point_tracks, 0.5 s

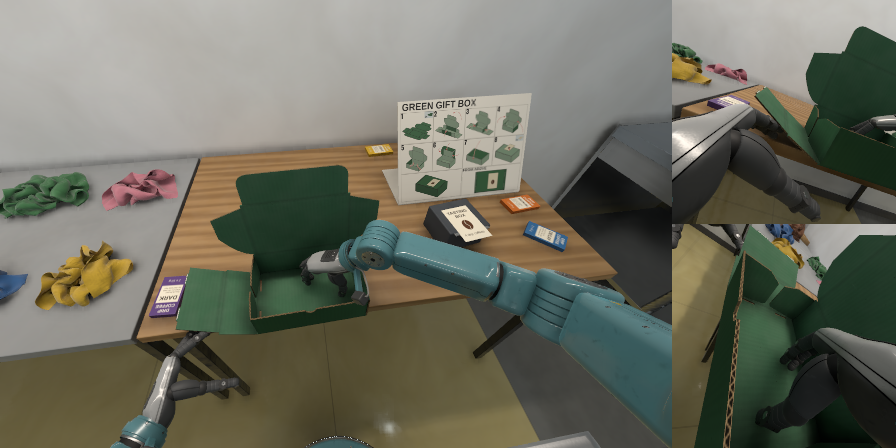R -28 147 633, -1 68 73, -91 -31 27, 70, tips 15 3 124, 21 88 126, 4 88 125. L -227 259 526, 73 -14 67, 55 70 -45, 96, tips 16 12 123, 21 -105 124, 4 -106 125. Base. Head -8 47. Camera 1359, 0 -68 -73
0: (322.1, 255.1, 0.544)
1: (340.7, 291.9, 0.620)
2: (306.8, 277.9, 0.645)
3: (0.015, 0.003, 0.124)
4: (0.021, 0.088, 0.126)
5: (0.004, 0.088, 0.125)
10: (147.7, 387.0, 0.446)
11: (231.3, 381.9, 0.499)
12: (210.7, 327.6, 0.552)
13: (0.016, 0.012, 0.123)
14: (0.021, -0.105, 0.124)
15: (0.004, -0.106, 0.125)
base: (0.000, 0.000, 0.000)
head: (-0.148, 0.820)

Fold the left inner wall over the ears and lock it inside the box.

0: (323.1, 258.5, 0.552)
1: (341.7, 294.3, 0.627)
2: (308.7, 281.0, 0.652)
3: (0.015, 0.005, 0.125)
5: (0.004, 0.089, 0.125)
10: (134.9, 350.8, 0.412)
11: (216.0, 367.9, 0.480)
12: (204.7, 307.6, 0.533)
14: (0.021, -0.107, 0.124)
base: (0.000, 0.000, 0.001)
